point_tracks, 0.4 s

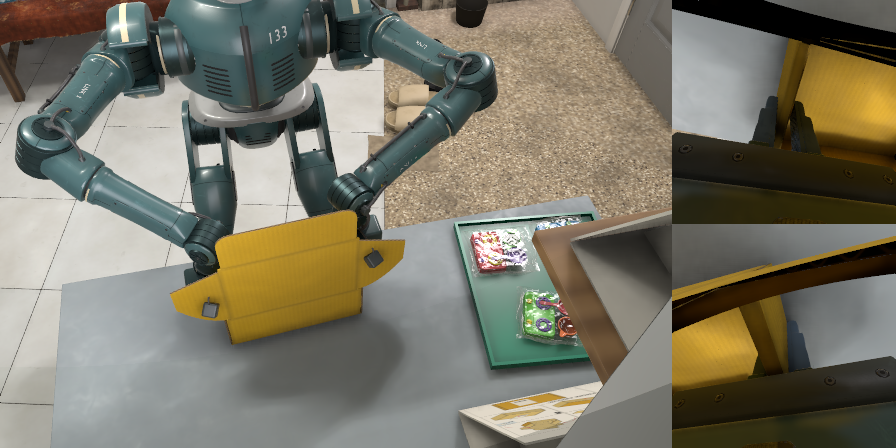R -208 161 1212, 1 63 78, -97 21 -15, 9. L 23 83 1225, 0 62 78, -97 20 -16, 16. Base. Camera 1824, -1 -62 -79
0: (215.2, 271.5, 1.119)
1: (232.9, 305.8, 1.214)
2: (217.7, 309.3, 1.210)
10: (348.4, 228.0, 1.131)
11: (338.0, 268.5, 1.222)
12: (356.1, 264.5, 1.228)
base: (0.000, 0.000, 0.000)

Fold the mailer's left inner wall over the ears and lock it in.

0: (215.4, 273.3, 1.121)
1: (230.7, 307.1, 1.217)
2: (220.1, 309.5, 1.214)
10: (350.3, 232.3, 1.141)
11: (341.0, 271.7, 1.232)
12: (357.1, 268.1, 1.238)
base: (0.000, 0.000, 0.001)
